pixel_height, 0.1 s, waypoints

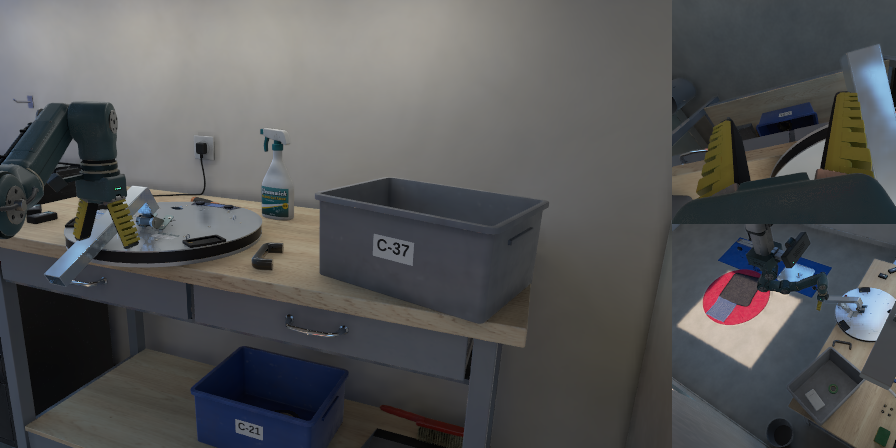R -439 308 955, 0 100 0, -93 0 37, 92. Base. Camera 398, 1 26 97, 100 -3 0

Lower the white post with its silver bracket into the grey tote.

R106242091500500500500 B582500500
